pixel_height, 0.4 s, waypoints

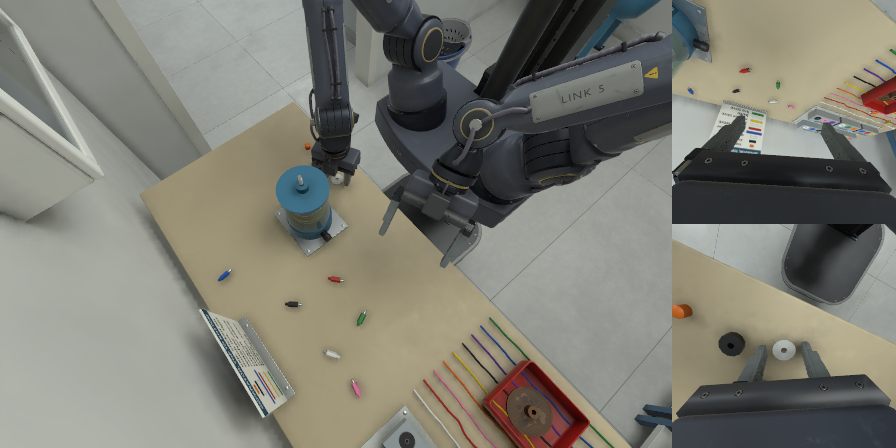R -18 734 452, 0 100 0, 92 0 -39, 49. L 126 541 192, -33 77 -55, 86 1 -51, 110. Base. Camera 746, -3 92 39, 100 3 0

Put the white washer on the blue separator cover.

R336176012500500500451 L413242206 B500500500
